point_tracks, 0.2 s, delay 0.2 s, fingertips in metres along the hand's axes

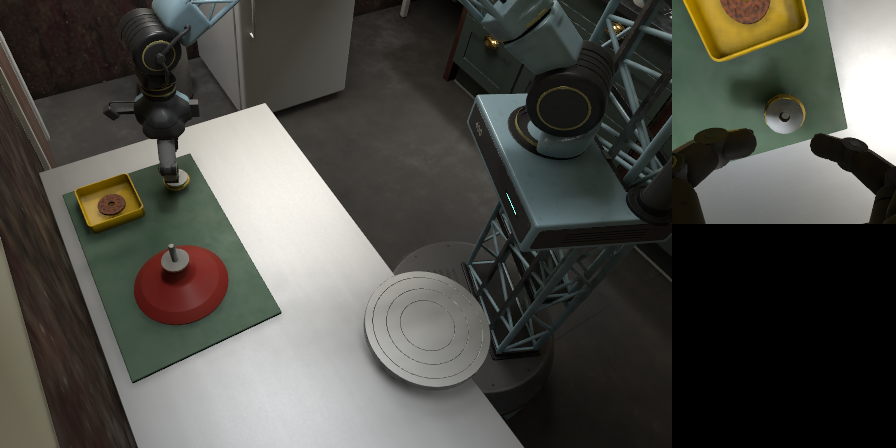R -335 -130 1084, -11 61 79, -16 -79 59, 49, tips 0 -37 159, 30 125 157, 0 35 161, -30 125 157. Camera 892, 8 -61 -79
0: (163.3, 114.8, 0.989)
1: (171.8, 171.9, 1.063)
2: (172.4, 147.7, 1.104)
3 thumb: (0.000, -0.037, 0.159)
4 index: (0.030, 0.125, 0.157)
5 middle: (0.000, 0.035, 0.161)
6 ring: (-0.030, 0.125, 0.157)

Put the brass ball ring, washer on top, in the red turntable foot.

0: (165.7, 127.7, 1.015)
1: (173.9, 183.5, 1.088)
2: (174.4, 157.7, 1.132)
3 thumb: (0.000, -0.039, 0.162)
4 index: (0.030, 0.126, 0.157)
5 middle: (0.000, 0.038, 0.165)
